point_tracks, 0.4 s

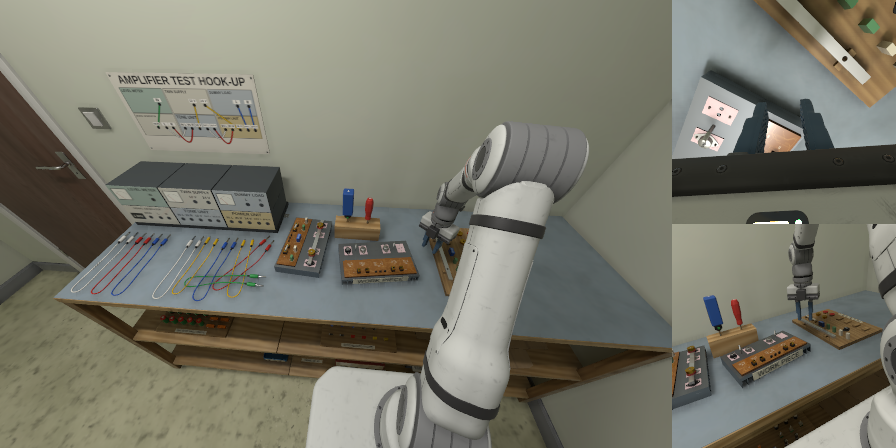R 339 81 805, 0 73 68, 64 52 -56, 32. Base. Camera 717, 0 -73 -68
0: (439.9, 220.8, 0.723)
1: (423.0, 241.4, 0.819)
2: (435.7, 249.8, 0.790)
base: (0.000, 0.000, 0.000)

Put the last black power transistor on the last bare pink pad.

0: (474.2, 228.4, 0.698)
1: (451.4, 251.2, 0.786)
2: (467.6, 254.9, 0.774)
